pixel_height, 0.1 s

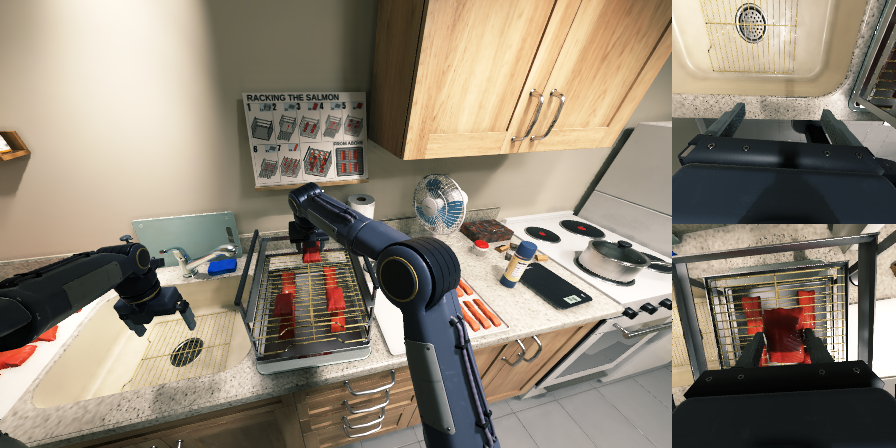R -79 448 561, -4 94 33, 99 -1 14, 58. L -432 529 343, 0 100 0, 99 0 14, 110. Base. Head -8 32. Camera 888, 0 53 85, 100 0 0

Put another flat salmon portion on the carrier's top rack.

R297252412506499501496 L166327358 B500500500
